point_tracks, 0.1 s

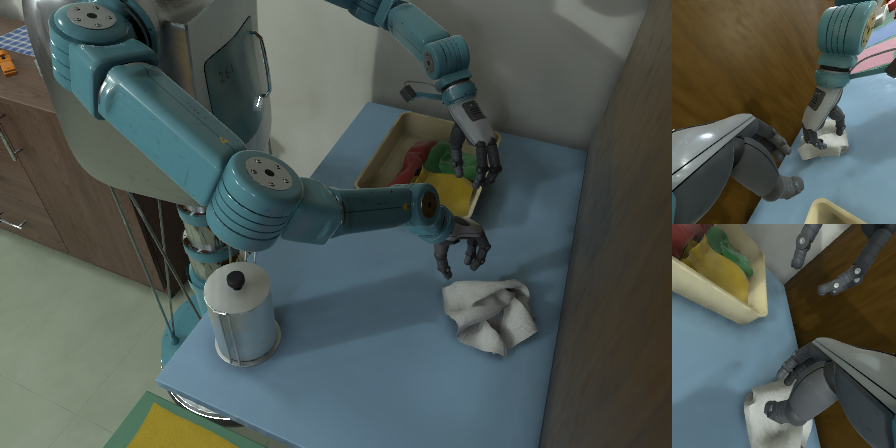R 226 78 951, 15 79 59, 87 -39 31, 35, tips 15 21 124, 21 72 125, 4 71 125. L 249 -89 966, 4 85 52, -51 -43 74, 36, tips 15 -21 124, 21 -72 126, 4 -73 126. Base. Camera 1582, 0 -72 -70
0: (457.8, 212.8, 0.880)
1: (446.2, 271.7, 0.942)
2: (470.1, 259.2, 0.959)
3: (0.015, 0.021, 0.124)
4: (0.021, 0.072, 0.125)
5: (0.004, 0.071, 0.125)
10: (474.9, 113.2, 0.903)
11: (457.9, 169.8, 0.986)
12: (479.0, 180.7, 0.945)
13: (0.015, -0.021, 0.124)
14: (0.021, -0.072, 0.126)
15: (0.004, -0.073, 0.126)
base: (0.000, 0.000, 0.000)

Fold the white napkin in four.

0: (458.6, 211.6, 0.883)
1: (449.9, 272.0, 0.941)
2: (470.7, 257.5, 0.963)
3: (0.015, 0.022, 0.124)
10: (474.9, 113.2, 0.903)
11: (457.9, 169.9, 0.986)
12: (479.0, 180.7, 0.945)
13: (0.015, -0.022, 0.124)
